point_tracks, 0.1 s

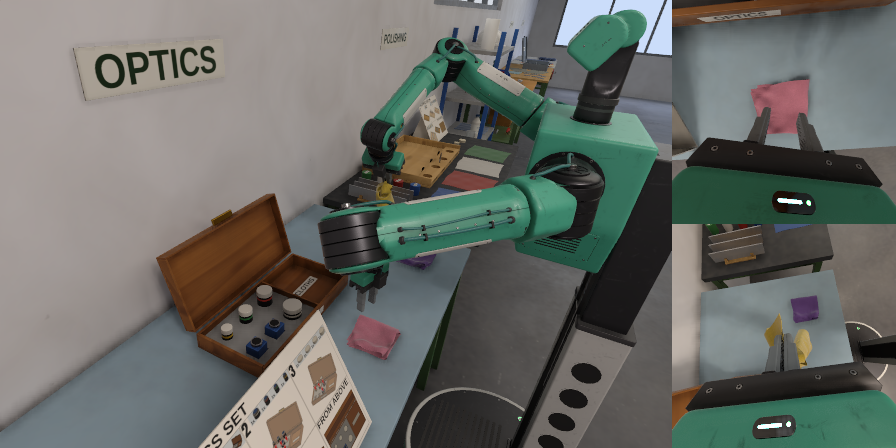R 154 -136 1221, 22 44 87, 90 25 -36, 2. L 84 217 1115, -5 87 48, 67 -33 66, 39. Base. Camera 829, 6 -87 -48
0: (381.2, 154.4, 1.117)
1: (382.7, 177.1, 1.225)
2: (389.6, 178.6, 1.217)
10: (369.7, 265.8, 1.057)
11: (372.1, 296.7, 1.134)
12: (358.8, 306.5, 1.095)
base: (0.000, 0.000, 0.000)

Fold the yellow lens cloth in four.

0: (383.9, 152.7, 1.114)
1: (385.6, 175.5, 1.221)
2: (392.1, 177.0, 1.214)
10: (371.5, 265.5, 1.055)
11: (373.6, 296.5, 1.133)
12: (360.3, 306.2, 1.094)
base: (0.000, 0.000, 0.001)
